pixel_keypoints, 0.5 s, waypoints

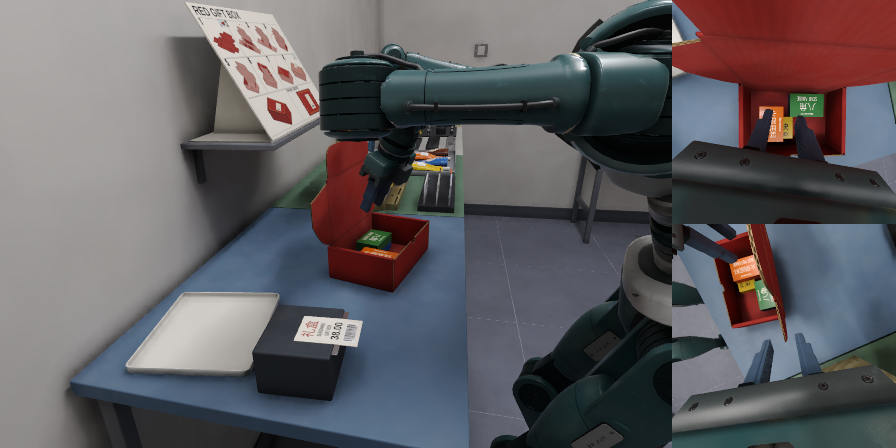R 105 -187 1041, -12 99 8, -87 -14 47, 32. L 75 -45 884, -27 74 62, 65 -33 68, 32. Base. Camera 453, -4 -92 -38

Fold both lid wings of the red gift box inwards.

R548310499552385499532383499 L514379335523454356500458391
